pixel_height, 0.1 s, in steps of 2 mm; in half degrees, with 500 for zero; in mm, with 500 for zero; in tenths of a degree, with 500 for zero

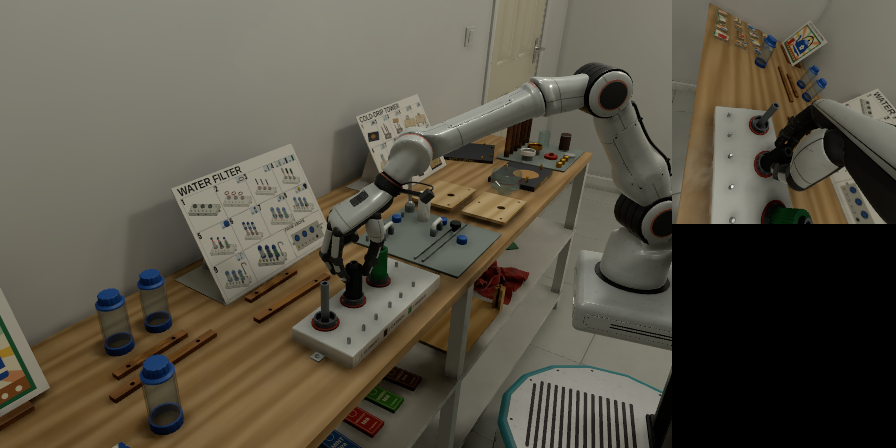R 39 620 1026, 0 100 0, -96 0 -27, 29, tips 21 41 176, 33 90 178, 8 91 178, -14 61 79, -31 60 73. Base. Camera 1517, 0 44 90, 100 0 0

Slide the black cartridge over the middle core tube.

R353270448500500500485t502515496i499492498m500493498r500500500l501500500 B500500500
